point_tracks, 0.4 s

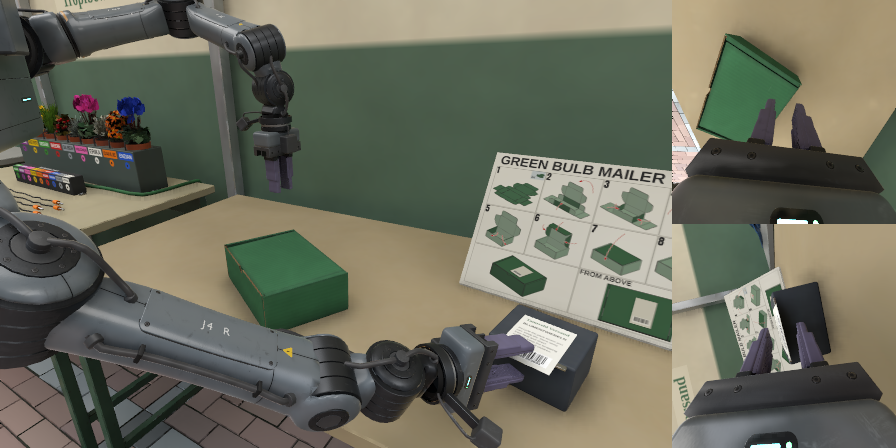R 244 184 556, 90 3 44, -17 94 28, 36. L -124 -87 917, 3 93 37, 63 -30 72, 26. Base. Camera 458, -3 -93 -37
0: (445.5, 369.4, 0.503)
1: (519.9, 340.0, 0.548)
2: (507.7, 375.0, 0.564)
10: (275.5, 130.1, 0.873)
11: (287.0, 181.8, 0.934)
12: (272.3, 186.6, 0.901)
base: (0.000, 0.000, 0.000)

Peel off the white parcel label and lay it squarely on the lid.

0: (446.3, 369.4, 0.503)
1: (516.8, 351.4, 0.554)
2: (512.2, 364.6, 0.560)
10: (275.4, 130.3, 0.873)
11: (286.9, 182.0, 0.934)
12: (272.2, 186.8, 0.901)
